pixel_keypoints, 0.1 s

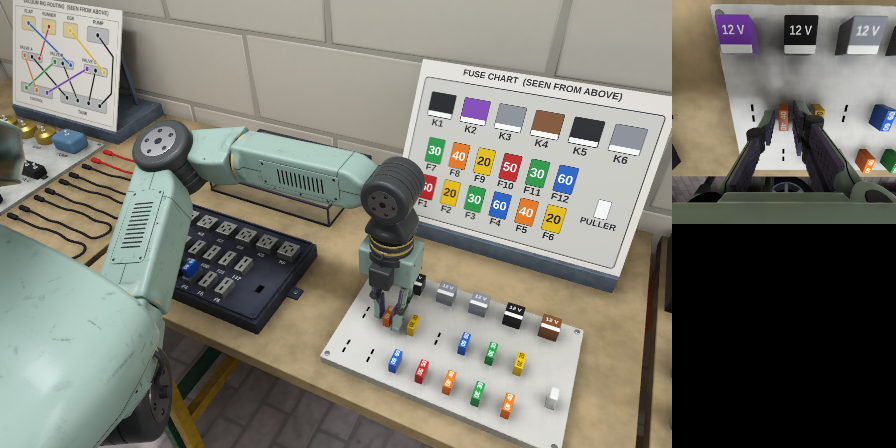R 87 142 823, 5 76 65, 89 27 -38, 23. Base. Camera 675, -5 -75 -65

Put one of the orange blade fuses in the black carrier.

R554551502546625496557631507 B500500500
